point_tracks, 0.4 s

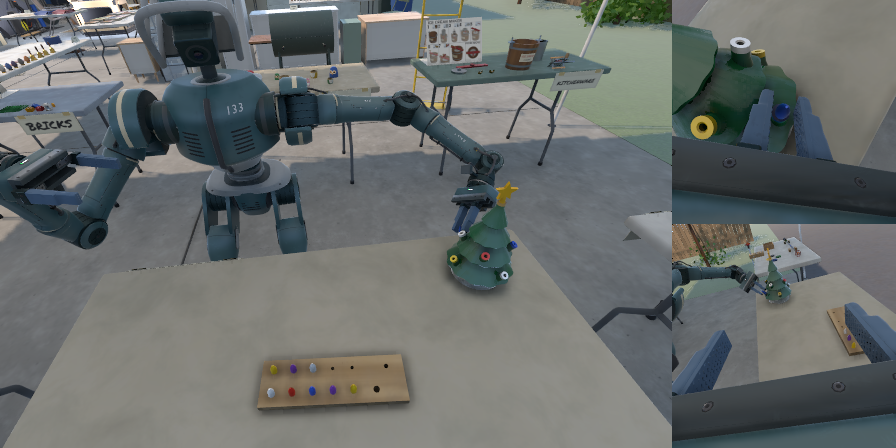R -436 -80 559, 100 8 5, -1 63 -77, 110. L 339 10 840, -46 86 -20, -42 -2 91, 21. Base. Camera 659, -4 -75 -66
0: (22.9, 172.4, 0.552)
1: (113.1, 161.1, 0.609)
2: (68.5, 199.0, 0.508)
10: (476.6, 189.4, 0.865)
11: (454.2, 226.4, 0.859)
12: (466.3, 226.8, 0.821)
base: (0.000, 0.000, 0.000)

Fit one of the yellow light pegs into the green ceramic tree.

10: (474.5, 179.6, 0.863)
11: (452.5, 216.9, 0.857)
12: (464.9, 217.0, 0.820)
